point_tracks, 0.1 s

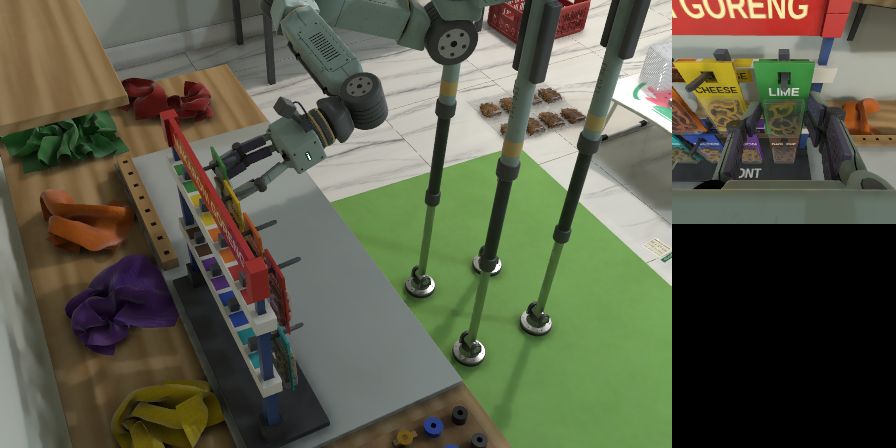R -163 -67 1111, -85 52 -9, -44 -61 66, 57. Base. Camera 1742, 0 -73 -68
0: (296.2, 140.7, 1.121)
1: (239.5, 194.2, 1.085)
2: (222.5, 166.2, 1.136)
base: (0.000, 0.000, 0.000)

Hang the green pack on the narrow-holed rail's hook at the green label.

0: (292.3, 143.0, 1.121)
1: (235.3, 196.3, 1.085)
2: (218.8, 168.8, 1.135)
